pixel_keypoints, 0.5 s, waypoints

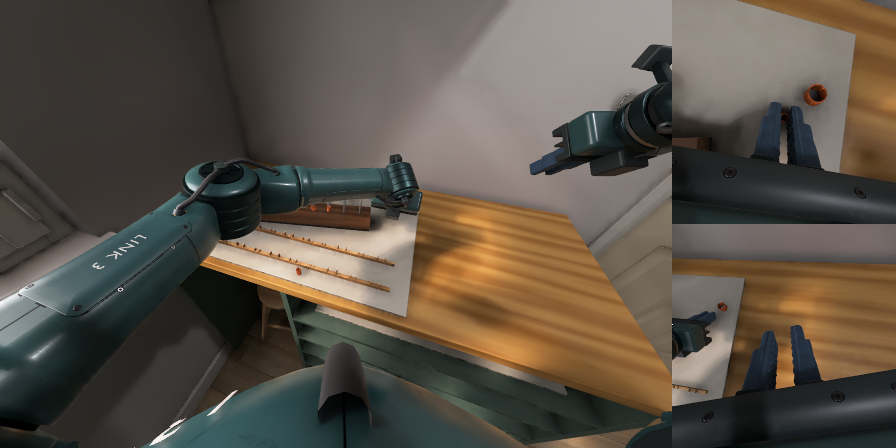R 360 -98 384, 2 14 99, 100 1 -2, 15. L 162 -39 629, 20 20 96, 95 21 -24, 8. Base. Head 1 42. Camera 417, 0 -74 -67

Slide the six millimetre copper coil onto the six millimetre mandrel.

R799355499 L560448468560472475553469472 B500500500
